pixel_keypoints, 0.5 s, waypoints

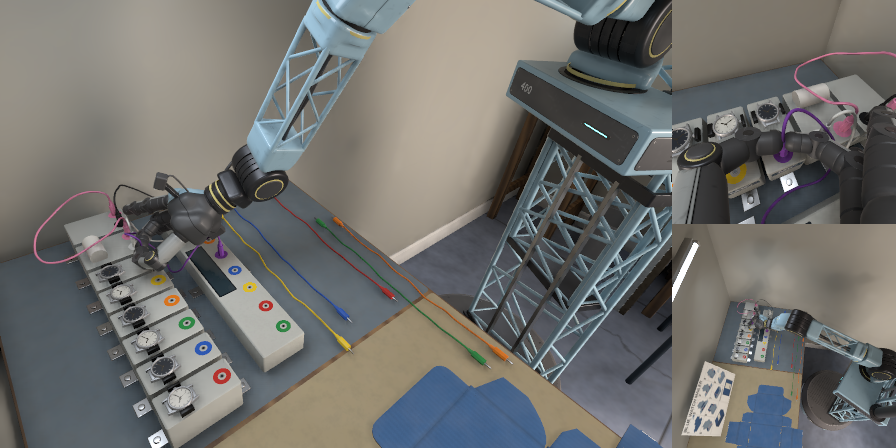R -371 52 733, -85 53 9, -29 -60 75, 0, tips 0 -13 155, 30 107 171, 0 10 157, -30 95 176. Base. Camera 612, 9 -79 -61

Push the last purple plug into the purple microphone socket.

R354491503301550496303534509t500489503i500513490m500511502r500522487 B500500500
